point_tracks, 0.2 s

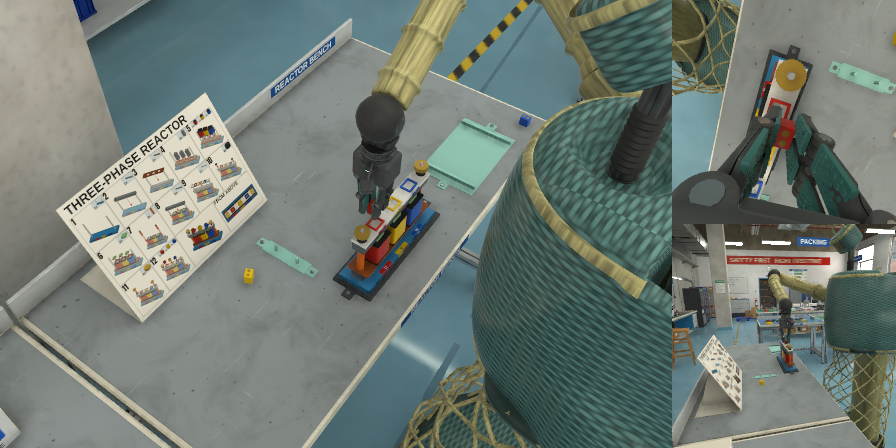R 77 -42 1404, -1 63 78, -83 -43 35, 17. Base. Camera 1253, 0 -64 -77
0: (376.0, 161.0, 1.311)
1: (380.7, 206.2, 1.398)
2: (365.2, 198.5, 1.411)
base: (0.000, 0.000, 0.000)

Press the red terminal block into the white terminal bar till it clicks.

0: (378.2, 169.5, 1.313)
1: (380.5, 213.3, 1.401)
2: (369.7, 207.7, 1.410)
